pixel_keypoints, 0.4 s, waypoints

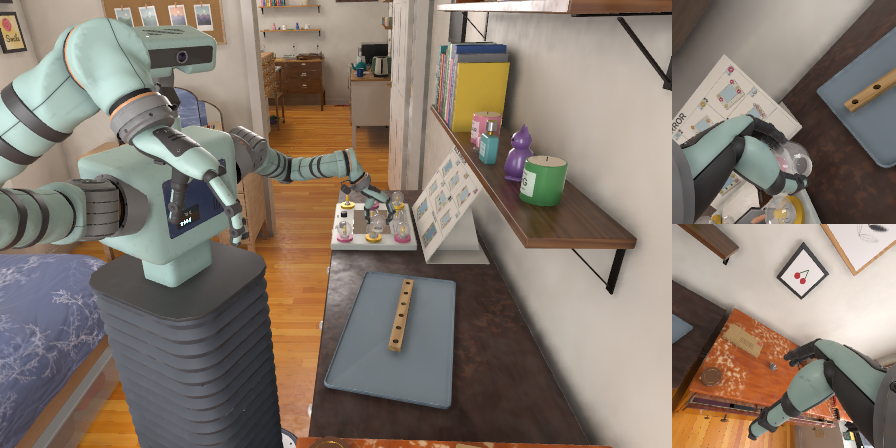R -149 0 513, 2 90 44, 88 19 -44, 81, tips 13 -10 103, 18 89 104, 3 90 105. L 127 -10 1341, 2 91 42, -100 1 4, 41, tips 13 -12 104, 18 -65 105, 3 -65 105. Base. Camera 713, -2 -90 -43

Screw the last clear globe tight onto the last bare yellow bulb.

R353343500 L532418580524472575538470580t499489498i500507499m500504499 B500500500
